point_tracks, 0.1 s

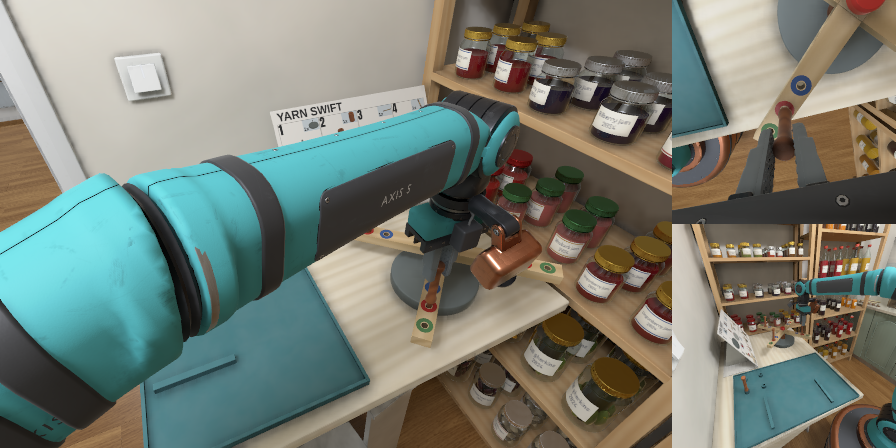R 155 70 577, -1 78 63, 91 -25 33, 18. Base. Camera 596, 1 -78 -63
0: (452.2, 205.2, 0.502)
1: (425.7, 272.2, 0.571)
2: (446.1, 264.9, 0.584)
base: (0.000, 0.000, 0.000)

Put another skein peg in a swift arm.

0: (451.1, 209.6, 0.507)
1: (429.9, 273.7, 0.579)
2: (440.6, 269.8, 0.585)
